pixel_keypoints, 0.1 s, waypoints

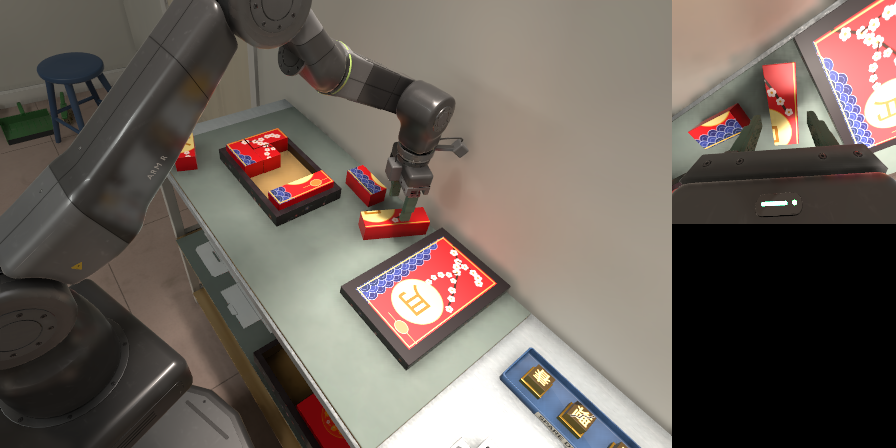R 136 -45 846, -9 68 73, 19 73 -66, 65. Camera 668, 9 -68 -73

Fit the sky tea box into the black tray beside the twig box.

R572416525554459522566501523
